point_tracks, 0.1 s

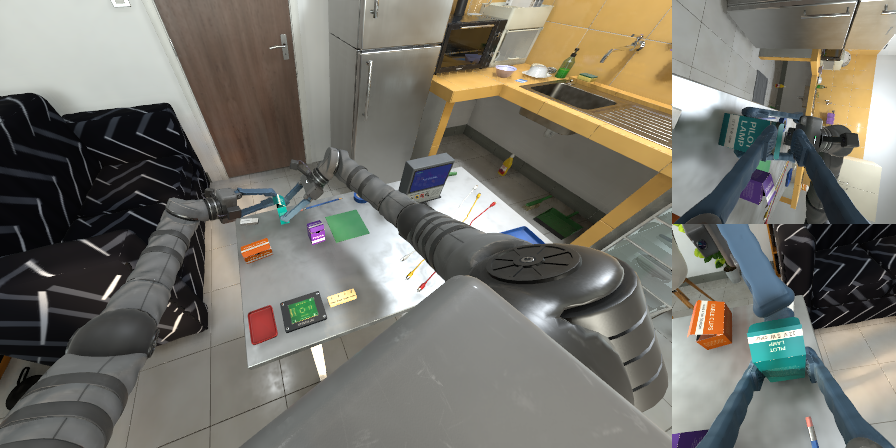R -183 -46 825, -73 61 32, -32 -71 63, 51. L -216 -87 766, 74 -25 63, 29 -72 -63, 20. Camera 624, 0 -66 -75
0: (306.6, 187.7, 0.786)
1: (285.1, 216.9, 0.802)
2: (281.6, 203.4, 0.847)
10: (232.4, 203.7, 0.691)
11: (270.1, 191.5, 0.753)
12: (268.6, 201.1, 0.779)

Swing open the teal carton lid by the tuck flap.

0: (306.6, 187.7, 0.786)
1: (285.0, 216.6, 0.804)
2: (281.7, 203.8, 0.846)
10: (234.6, 202.5, 0.690)
11: (272.1, 190.3, 0.752)
12: (270.7, 200.1, 0.778)
